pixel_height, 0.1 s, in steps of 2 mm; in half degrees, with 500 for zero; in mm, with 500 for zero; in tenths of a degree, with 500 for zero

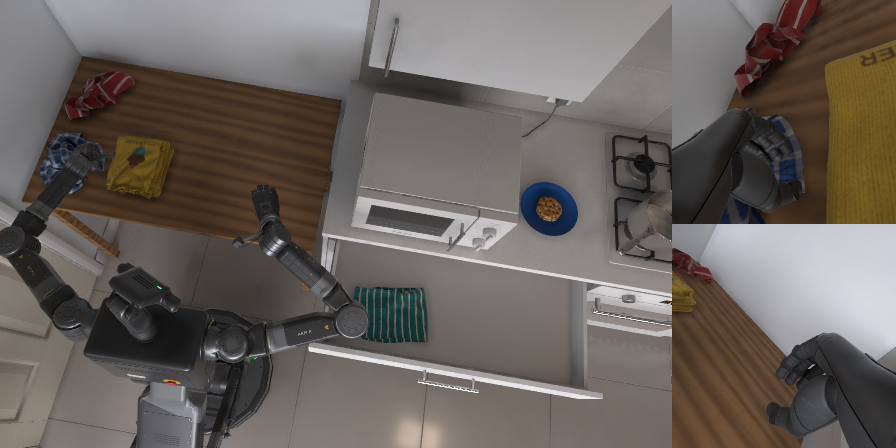R -168 1420 573, -11 91 40, -25 -42 87, 29, tips 15 24 124, 21 69 125, 4 69 125, -12 69 122, -27 71 109. L -792 1645 815, -1 100 4, 38 4 -92, 30, tips 15 -23 125, 21 -69 125, 4 -69 125, -12 -69 122, -28 -70 109. Base. Camera 2441, 5 94 34, 100 -5 0

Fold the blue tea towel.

R259202510500500500499t500500500i500500500m500501500r500500500 L098160397500500500491t500494500i500505500m500505500r500505500l500505500 B500500500
